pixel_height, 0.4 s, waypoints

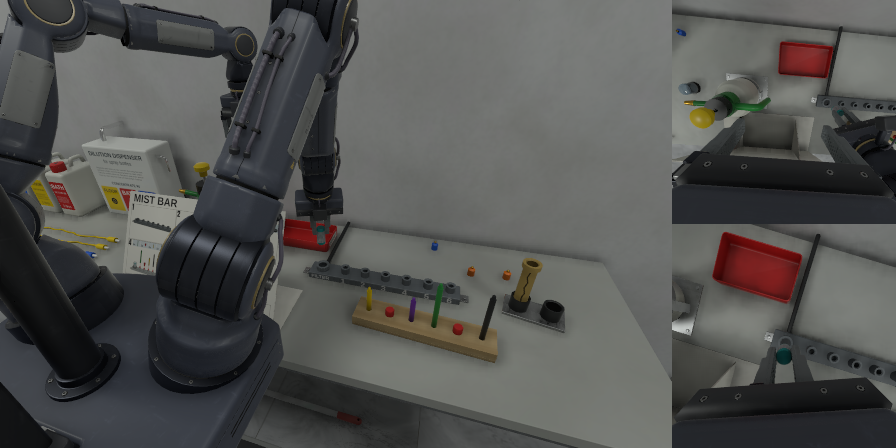R -52 463 735, -2 96 27, 100 0 8, 21. L -215 264 818, 0 100 0, 95 0 -30, 110. Base. Camera 613, -1 52 85, 100 3 0

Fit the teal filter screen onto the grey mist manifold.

R321245098500500500496 L252145349 B500500500
